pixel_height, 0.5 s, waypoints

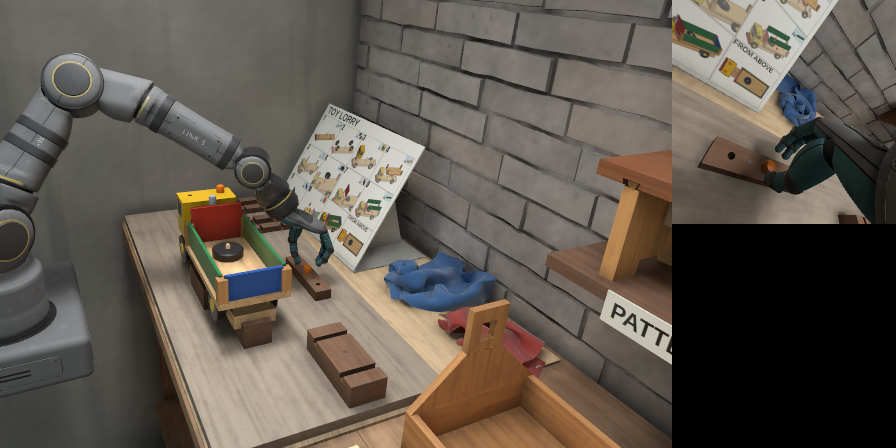R -24 508 963, 0 100 0, 100 0 7, 27, tips 13 20 105, 20 60 105, 5 60 105. Camera 576, 2 41 91, 100 -6 0

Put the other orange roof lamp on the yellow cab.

R306265052500500501484t500509500i500490500m500492500
